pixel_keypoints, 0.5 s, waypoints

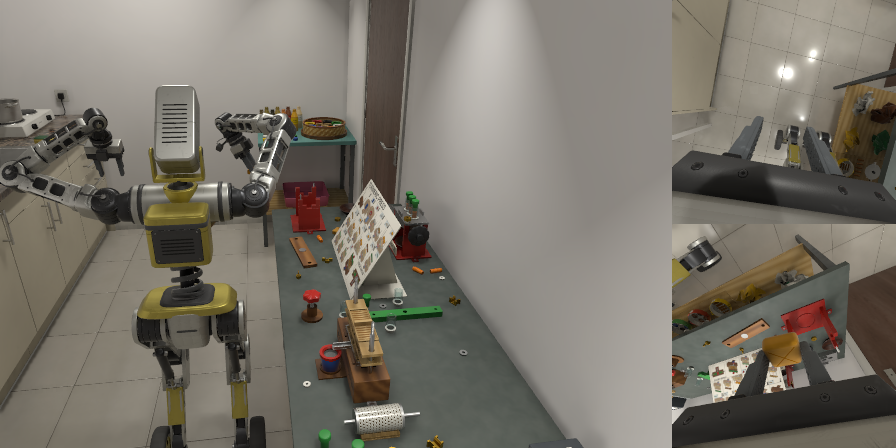R -328 -221 1924, 46 80 37, 2 -43 90, 44. L -784 -181 1688, -6 73 68, 99 -5 14, 57. Base. Camera 911, 2 -90 -43

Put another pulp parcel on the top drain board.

R401377500416419503419413497 L268378500 B355500500
